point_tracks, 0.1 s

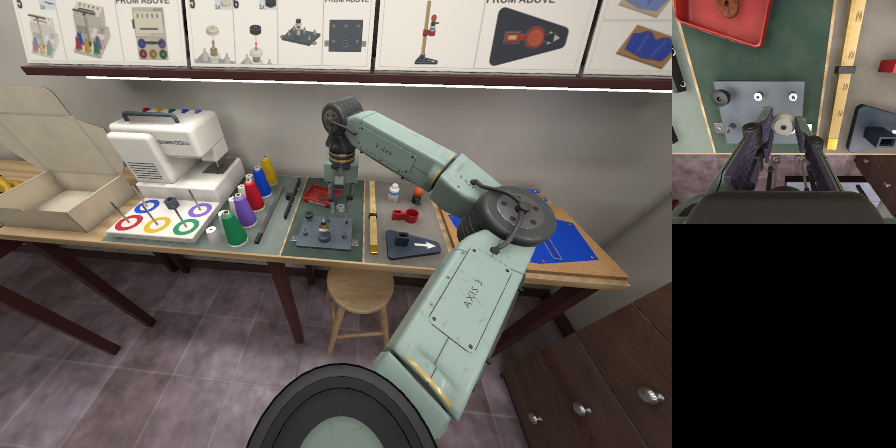R 15 -55 654, 0 72 70, 99 7 -7, 27. Camera 513, 0 -72 -69
0: (340.7, 167.7, 0.571)
1: (332.0, 203.8, 0.656)
2: (348.1, 204.8, 0.652)

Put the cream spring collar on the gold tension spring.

0: (330.4, 168.1, 0.542)
1: (327.4, 206.2, 0.625)
2: (334.6, 206.7, 0.624)
